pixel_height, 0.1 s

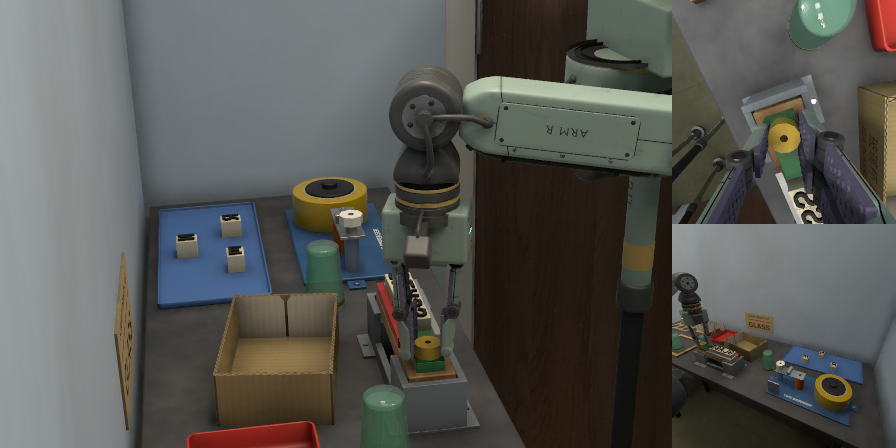R 75 551 1026, 0 100 0, -98 0 21, 26. Base. Camera 649, -1 38 92, 100 4 0

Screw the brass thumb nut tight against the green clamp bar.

R427334098500557500495 B500500500
